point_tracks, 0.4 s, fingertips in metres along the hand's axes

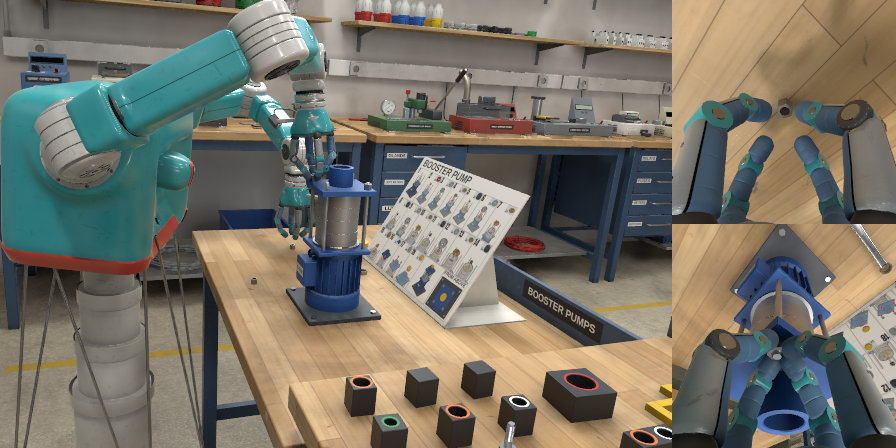R -40 -100 1190, 7 97 21, 96 -13 26, 7, tips 0 -15 123, 7 0 120, 0 5 120, -11 0 123. L -110 23 1562, -7 96 27, 27 28 -92, 28, tips 0 20 123, 21 0 123, 0 -21 123, -21 0 123. Base. Camera 498, 7 -96 -27
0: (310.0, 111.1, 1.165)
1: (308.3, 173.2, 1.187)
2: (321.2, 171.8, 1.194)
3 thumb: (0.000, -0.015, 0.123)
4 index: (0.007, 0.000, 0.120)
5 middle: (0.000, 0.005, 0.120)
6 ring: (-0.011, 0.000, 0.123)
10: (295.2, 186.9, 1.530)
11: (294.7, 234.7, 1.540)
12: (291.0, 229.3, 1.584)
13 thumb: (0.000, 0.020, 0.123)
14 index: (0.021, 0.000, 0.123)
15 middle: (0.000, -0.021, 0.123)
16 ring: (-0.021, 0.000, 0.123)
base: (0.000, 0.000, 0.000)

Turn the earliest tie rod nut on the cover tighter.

0: (307.5, 111.7, 1.165)
1: (307.5, 173.4, 1.190)
2: (317.5, 172.7, 1.190)
3 thumb: (-0.001, 0.015, 0.101)
4 index: (-0.011, -0.006, 0.108)
5 middle: (-0.004, -0.015, 0.105)
6 ring: (0.025, -0.004, 0.090)
10: (294.9, 186.7, 1.529)
11: (294.5, 234.5, 1.540)
12: (290.8, 229.2, 1.583)
15 middle: (0.000, -0.021, 0.122)
